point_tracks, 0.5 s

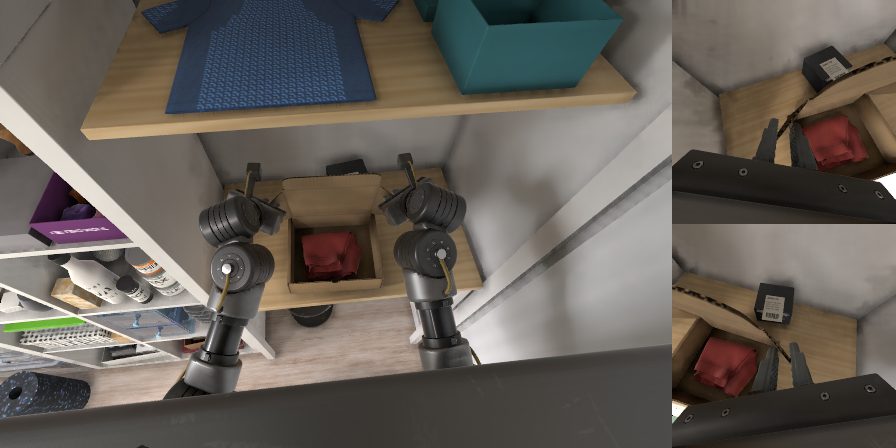R 131 -62 738, -18 -17 97, 83 -55 5, 17. L -151 -41 729, 11 -18 98, 90 43 -2, 18. Base. Head -6 57. Camera 824, 0 -53 -85
0: (413.1, 201.7, 0.622)
1: (385.0, 200.4, 0.737)
2: (398.2, 191.7, 0.739)
10: (249.2, 212.8, 0.612)
11: (276.3, 208.4, 0.729)
12: (261.5, 201.3, 0.730)
base: (0.000, 0.000, 0.000)
head: (-0.100, 1.000)

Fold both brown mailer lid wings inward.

0: (410.3, 206.9, 0.623)
1: (381.8, 202.7, 0.737)
2: (396.3, 198.5, 0.741)
10: (253.5, 215.1, 0.613)
11: (280.2, 208.1, 0.728)
12: (265.0, 205.7, 0.731)
head: (-0.103, 1.001)
